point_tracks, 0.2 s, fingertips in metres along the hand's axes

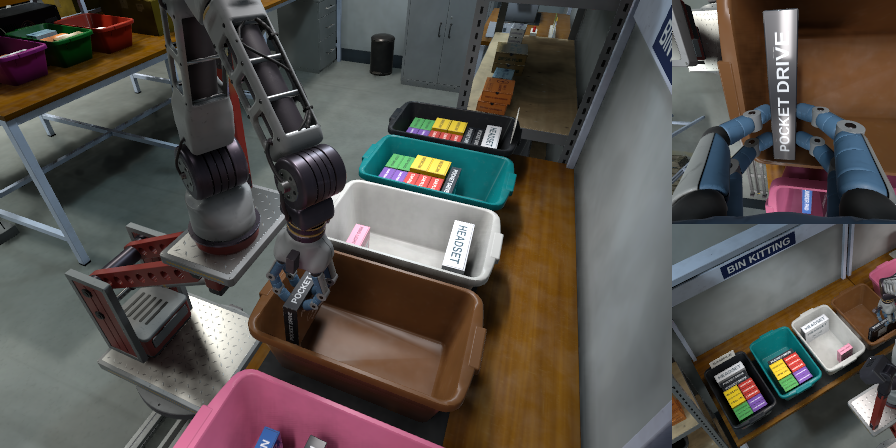R -62 120 738, -10 74 66, 92 33 -22, 23, tips 18 -19 146, 18 20 147, -18 20 146, -18 -19 146. Base. Camera 731, 0 -77 -64
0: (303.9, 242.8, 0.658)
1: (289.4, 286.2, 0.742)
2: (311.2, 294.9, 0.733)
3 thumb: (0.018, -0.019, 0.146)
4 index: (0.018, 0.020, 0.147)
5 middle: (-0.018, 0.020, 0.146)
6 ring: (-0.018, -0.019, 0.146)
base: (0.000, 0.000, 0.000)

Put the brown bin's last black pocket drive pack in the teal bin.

0: (306.4, 210.1, 0.626)
1: (295.6, 261.4, 0.708)
2: (311.1, 266.5, 0.702)
3 thumb: (0.018, -0.010, 0.143)
4 index: (0.018, 0.007, 0.142)
5 middle: (-0.018, 0.008, 0.142)
6 ring: (-0.018, -0.008, 0.142)
